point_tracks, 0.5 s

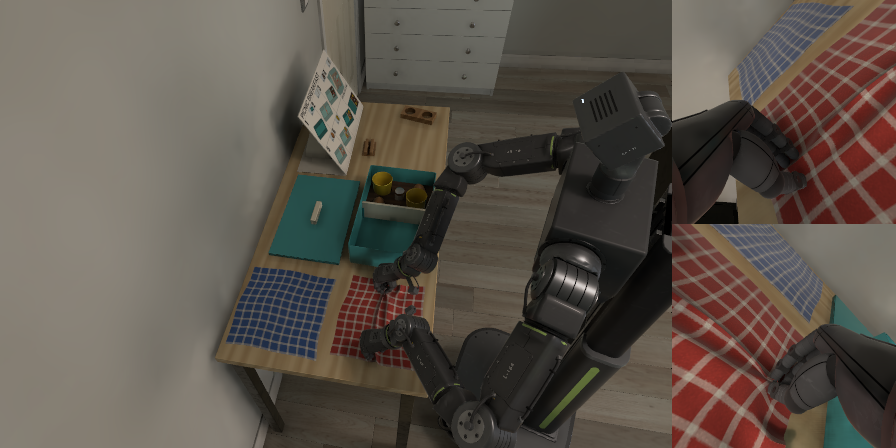R 143 200 1398, 6 63 78, -97 -14 18, 0, tips 14 29 102, 18 42 103, 3 39 104, -11 39 102, -23 40 92. L 102 344 1283, 6 63 77, 97 13 -19, 13, tips 12 -14 104, 18 -39 104, 4 -39 105, -11 -38 103, -23 -40 92. Base. Camera 1229, -7 -63 -77
0: (383.2, 267.1, 1.305)
1: (385.5, 289.5, 1.396)
2: (378.9, 288.5, 1.400)
3: (0.014, 0.029, 0.102)
4: (0.018, 0.042, 0.103)
5: (0.003, 0.039, 0.104)
6: (-0.011, 0.039, 0.102)
7: (-0.023, 0.040, 0.092)
10: (371.7, 327.0, 1.190)
11: (377.5, 347.7, 1.280)
12: (365.8, 345.5, 1.286)
13: (0.012, -0.014, 0.104)
14: (0.018, -0.039, 0.104)
15: (0.004, -0.039, 0.105)
16: (-0.011, -0.038, 0.103)
17: (-0.023, -0.040, 0.092)
base: (0.000, 0.000, 0.000)

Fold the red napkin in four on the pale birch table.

0: (383.4, 263.9, 1.293)
1: (385.6, 286.7, 1.384)
2: (379.0, 285.6, 1.388)
3: (0.014, 0.040, 0.100)
4: (0.016, 0.036, 0.102)
5: (0.004, 0.034, 0.103)
6: (-0.011, 0.038, 0.102)
7: (-0.023, 0.041, 0.092)
10: (371.8, 324.6, 1.178)
11: (375.2, 345.3, 1.269)
12: (368.0, 343.9, 1.273)
13: (0.014, -0.037, 0.100)
14: (0.016, -0.032, 0.102)
15: (0.004, -0.036, 0.104)
16: (-0.010, -0.039, 0.102)
